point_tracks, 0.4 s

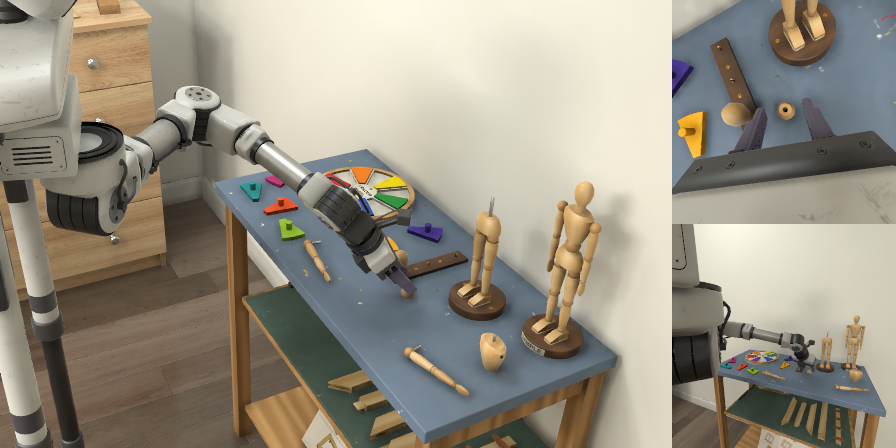R 133 106 1629, 58 60 55, 24 52 -82, 50. Base. Camera 993, 4 -85 -53
0: (369.1, 241.5, 1.562)
1: (398.3, 267.6, 1.657)
2: (409.5, 288.6, 1.600)
base: (0.000, 0.000, 0.000)

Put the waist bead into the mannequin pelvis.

0: (372.7, 251.7, 1.576)
1: (401.5, 277.0, 1.671)
2: (412.7, 298.2, 1.613)
